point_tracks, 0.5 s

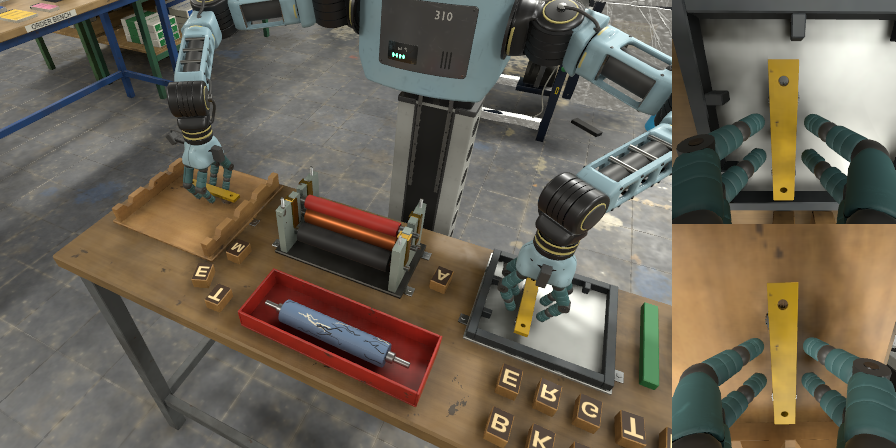R -281 -79 1008, 1 74 68, 46 -60 65, 34, tips 18 -25 132, 19 25 131, -19 25 131, -19 -25 131. L 332 134 769, 1 74 67, 89 30 -34, 34, tips 19 25 131, 19 -25 131, -19 -25 131, -19 25 131. Base. Camera 1469, -1 -74 -67
0: (199.4, 142.6, 0.927)
1: (203.1, 194.9, 0.991)
2: (218.3, 181.7, 1.026)
3: (0.018, -0.025, 0.132)
4: (0.019, 0.025, 0.131)
5: (-0.019, 0.025, 0.131)
6: (-0.019, -0.025, 0.131)
10: (549.1, 252.4, 0.688)
11: (543.9, 306.3, 0.759)
12: (511.5, 295.2, 0.778)
13: (0.019, 0.025, 0.131)
14: (0.019, -0.025, 0.131)
15: (-0.019, -0.025, 0.131)
16: (-0.019, 0.025, 0.131)
base: (0.000, 0.000, 0.000)

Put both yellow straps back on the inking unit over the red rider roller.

0: (199.4, 142.5, 0.927)
1: (206.5, 191.8, 0.998)
2: (215.1, 184.4, 1.018)
3: (0.018, -0.010, 0.128)
4: (0.019, 0.006, 0.126)
5: (-0.019, 0.006, 0.126)
6: (-0.019, -0.007, 0.126)
10: (549.2, 252.3, 0.688)
11: (536.9, 303.9, 0.763)
12: (518.4, 297.5, 0.774)
13: (0.019, 0.010, 0.128)
14: (0.019, -0.006, 0.126)
15: (-0.019, -0.006, 0.126)
16: (-0.019, 0.007, 0.126)
